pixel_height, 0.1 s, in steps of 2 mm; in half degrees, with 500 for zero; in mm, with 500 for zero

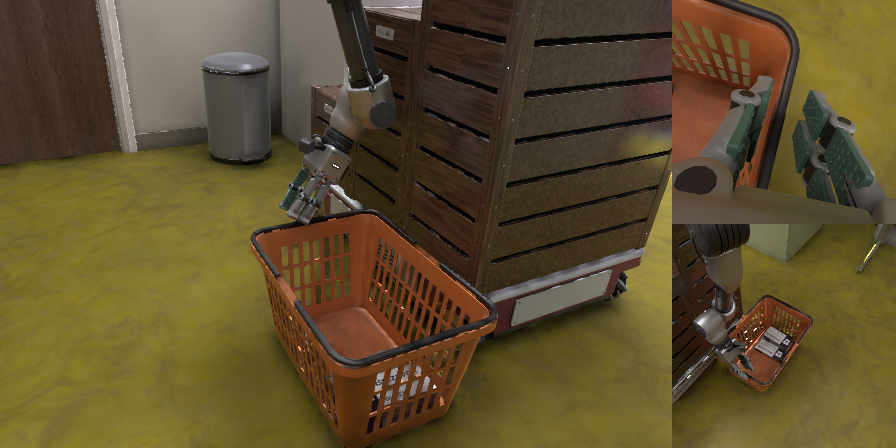R -66 473 959, -50 83 -24, -44 0 90, 30. Camera 742, 1 47 88, 100 -3 0

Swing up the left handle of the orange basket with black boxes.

R297211130500500500500
